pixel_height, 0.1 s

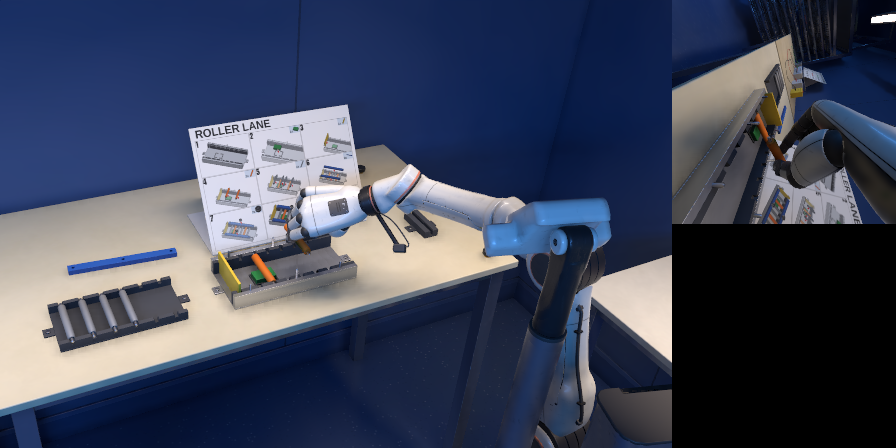R -17 956 1390, -44 73 53, -87 -18 -47, 3, tips 19 49 176, 23 82 177, 9 64 89, -15 61 79, -31 60 72. Base. Camera 1054, 4 55 84, 100 -7 0

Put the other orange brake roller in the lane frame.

R304242078500501499497t502509498i502492498m500500500r500501500l501500500 B500500500
